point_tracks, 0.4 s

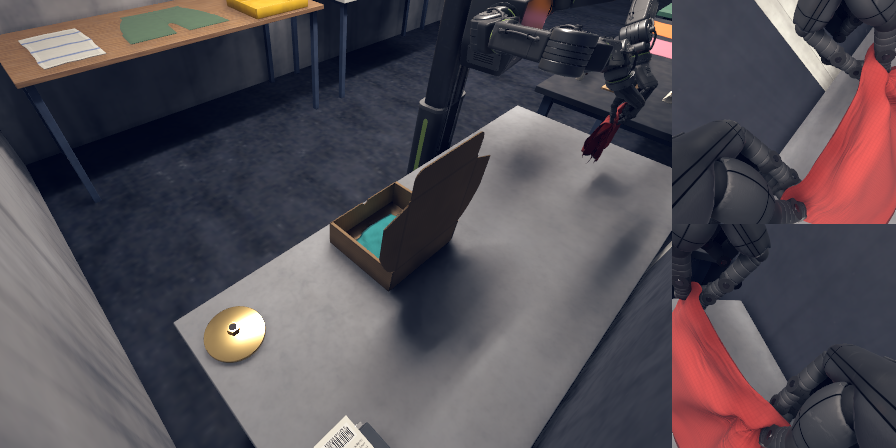R 839 -309 1106, -1 70 71, 93 26 -25, 1, tips 13 27 105, 20 40 105, 7 40 105, -9 36 47, -18 35 43. L 927 -377 1175, -1 71 71, -42 -65 64, 0, tips 12 -29 105, 21 -42 105, 7 -40 106, -9 -36 47, -18 -35 43. Base. Camera 796, 1 -70 -71
0: (641.0, 79.7, 1.021)
1: (613.3, 118.5, 1.109)
2: (621.0, 119.9, 1.104)
3: (0.013, 0.027, 0.105)
4: (0.020, 0.040, 0.105)
5: (0.007, 0.040, 0.105)
6: (-0.009, 0.036, 0.047)
7: (-0.018, 0.035, 0.043)
10: (651.6, 65.6, 1.090)
11: (625.5, 102.4, 1.182)
12: (631.3, 105.2, 1.169)
13: (0.012, -0.029, 0.105)
14: (0.021, -0.042, 0.105)
15: (0.007, -0.040, 0.106)
16: (-0.009, -0.036, 0.047)
17: (-0.018, -0.035, 0.043)
base: (0.000, 0.000, 0.000)

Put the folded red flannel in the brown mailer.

0: (633.0, 67.4, 1.013)
1: (605.5, 107.4, 1.101)
2: (612.9, 108.6, 1.097)
3: (0.015, 0.044, 0.099)
4: (0.017, 0.033, 0.101)
5: (0.005, 0.034, 0.101)
7: (-0.018, 0.034, 0.043)
10: (643.2, 54.0, 1.085)
11: (617.0, 91.6, 1.177)
12: (623.0, 94.4, 1.164)
13: (0.014, -0.048, 0.098)
14: (0.018, -0.036, 0.103)
15: (0.004, -0.032, 0.101)
17: (-0.018, -0.034, 0.044)
